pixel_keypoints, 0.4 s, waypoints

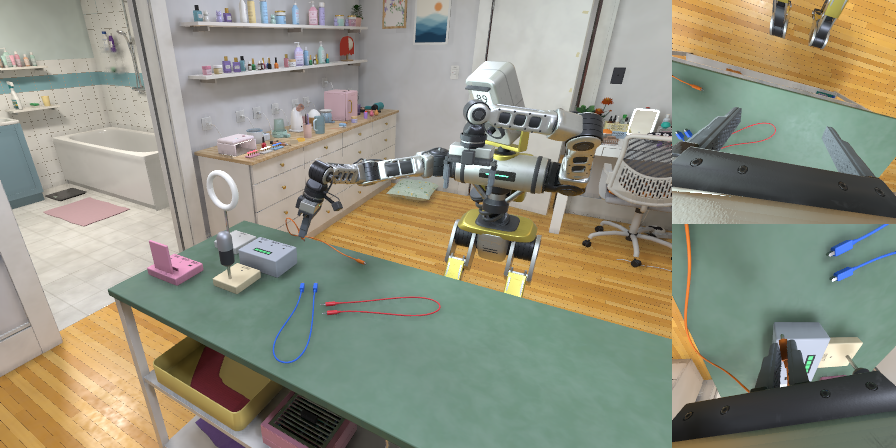R -105 27 1280, -29 87 39, -22 34 -92, 11. L 375 -106 1140, 2 91 42, 86 20 -47, 110. Base. Camera 1485, -2 -91 -42

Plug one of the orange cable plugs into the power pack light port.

R473466503455507498454511506 L634382500
